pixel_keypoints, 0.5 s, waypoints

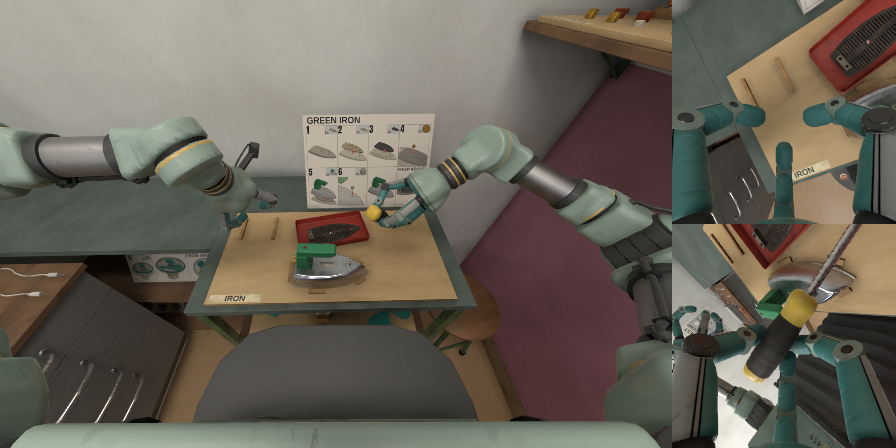R 105 -13 509, -76 53 38, 42 84 -34, 21, tips 0 -28 146, 9 10 142, -10 11 142. L -198 -41 526, 2 22 97, 100 -3 -1, 40, tips 0 28 132, 24 -14 133, -24 -14 133. Base. Camera 561, 0 -67 -75

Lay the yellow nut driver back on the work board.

R581444557555495614563505624t500538477i494474488m505474489 L390444500426472500404473500t500500501i500500500m500500500 B500500500
